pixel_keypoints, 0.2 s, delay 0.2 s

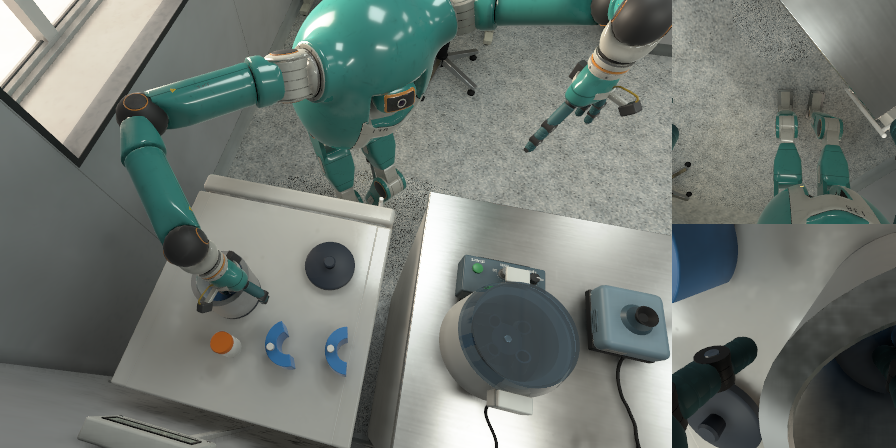R -183 161 822, 33 52 79, -86 -17 47, 82, tips 0 -25 145, 12 83 143, -12 64 149. L 443 -188 731, 3 44 90, -85 48 -21, 126, tips 0 75 145, 12 -74 147, -12 -74 147. Base. Camera 878, -3 -44 -90

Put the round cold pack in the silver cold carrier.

R388574506437617504400597507t500500500i500479508m500522491 L757286500 B500500500
